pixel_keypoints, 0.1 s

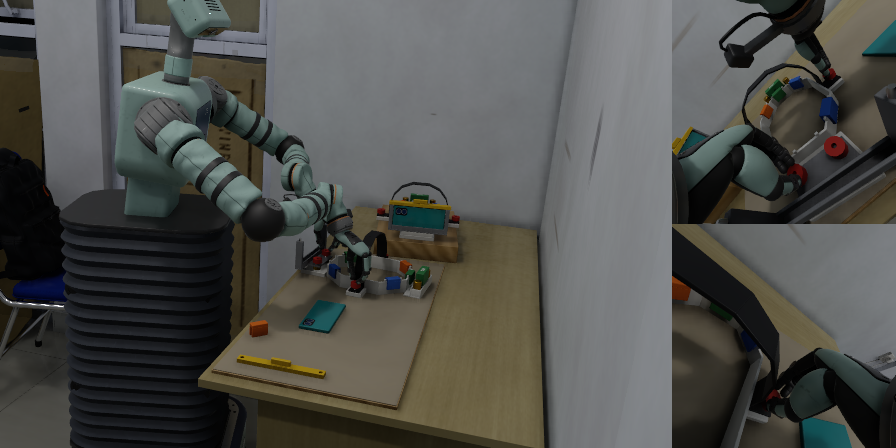R 51 128 1675, -6 95 30, 74 25 -63, 12, tips 13 27 105, 18 52 106, 3 52 106. L -25 60 1846, -7 95 29, -97 -13 19, 11, tips 13 -27 104, 18 -51 105, 4 -51 105. Base. Camera 685, 6 -95 -30

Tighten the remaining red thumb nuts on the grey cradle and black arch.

R523507500512574497527579502t500500499i500500500m500500499 L492473500482535502497538501t500500500i500500500m500499501 B500500500
